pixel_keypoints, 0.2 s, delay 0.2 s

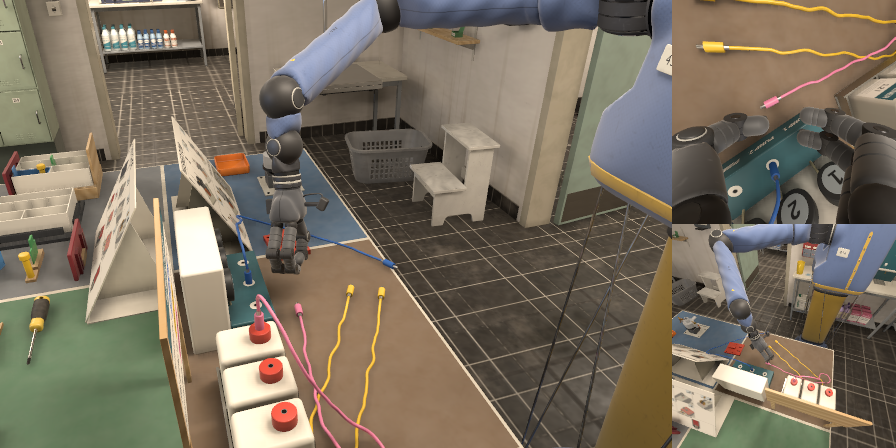R -91 97 1139, 6 97 22, -26 22 -94, 34, tips 0 -29 159, 15 28 160, -15 28 160. Base. Camera 764, 0 -87 -49

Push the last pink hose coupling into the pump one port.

R454509499458568527456591526i500500500m500500500 B500500500
